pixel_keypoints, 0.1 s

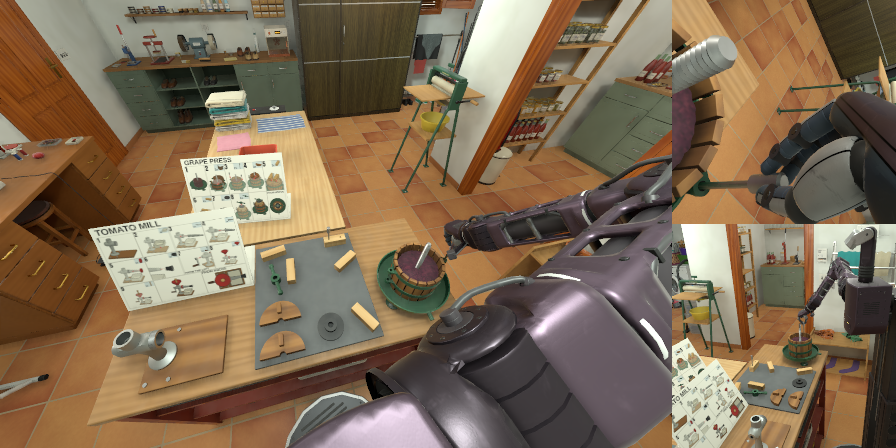R 357 60 683, 34 58 74, -23 -71 66, 7, tips 14 27 105, 20 46 106, 4 48 105, -9 36 48, -18 34 44. Base. Camera 1613, 0 -68 -74

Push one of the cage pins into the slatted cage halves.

R615500521615537523612530514t501506498i499495498m500498499r500500500l500500501 B500500500
